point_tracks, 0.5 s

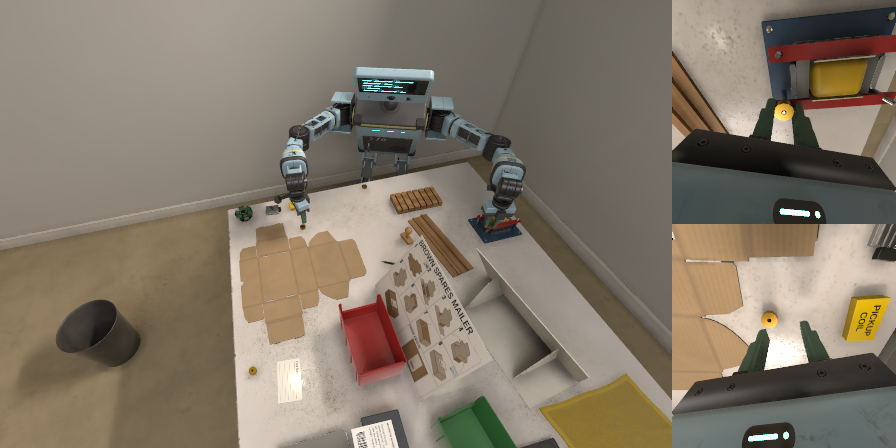R -154 -32 1431, 4 66 75, -48 -65 59, 44. L 644 2 1334, 3 66 75, 100 3 -7, 24. Base. Camera 1107, -3 -66 -75
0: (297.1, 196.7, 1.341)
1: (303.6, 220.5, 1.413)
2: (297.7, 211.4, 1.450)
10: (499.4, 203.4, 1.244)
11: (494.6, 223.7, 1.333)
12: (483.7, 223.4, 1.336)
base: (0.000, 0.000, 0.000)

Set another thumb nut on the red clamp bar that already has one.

0: (297.1, 196.7, 1.341)
1: (303.6, 220.6, 1.413)
2: (297.7, 211.5, 1.451)
10: (499.6, 203.6, 1.243)
11: (496.5, 223.7, 1.333)
12: (482.1, 223.7, 1.335)
